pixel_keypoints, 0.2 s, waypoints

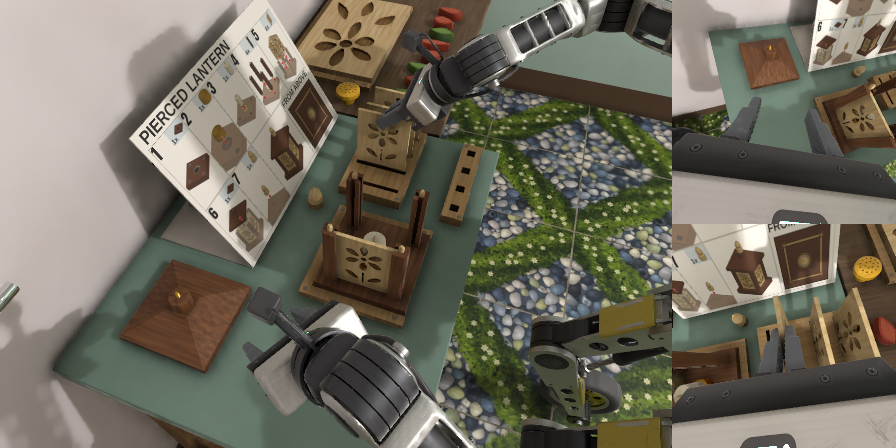R 88 -187 885, -61 26 75, 36 -75 55, 5. L -69 128 576, -46 -1 89, 75 -54 38, 58. Base. Camera 746, -2 -60 -80

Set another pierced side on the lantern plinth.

R602262454547319461551308458 L484701500 B500500500
